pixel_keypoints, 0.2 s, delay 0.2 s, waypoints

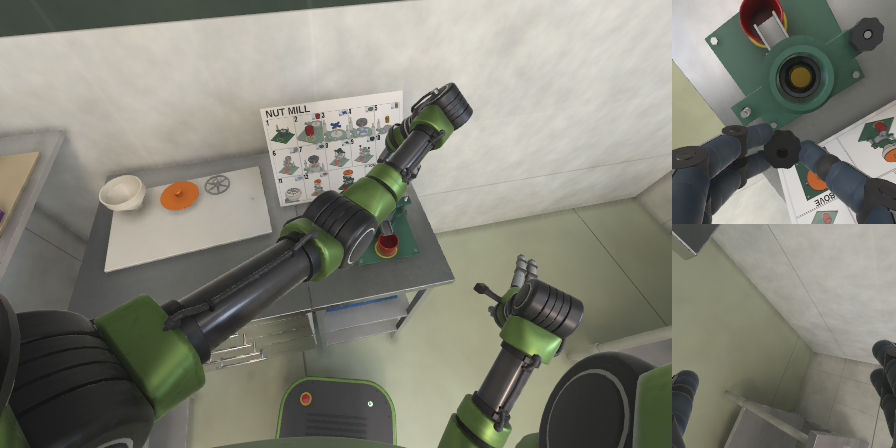R 414 151 702, 42 -21 88, 33 -87 -37, 126, tips 0 -75 146, 12 74 147, -12 74 147. L 164 -129 793, 1 57 82, -89 -36 27, 17, tips 0 18 145, 12 -16 147, -12 -16 146. Base. Camera 778, 0 -55 -84

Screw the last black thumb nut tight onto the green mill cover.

R676627500654627500688555500t500500500i500500500m500500500 L580394501567443498576447504t500491497i500509497m500506497 B500500500
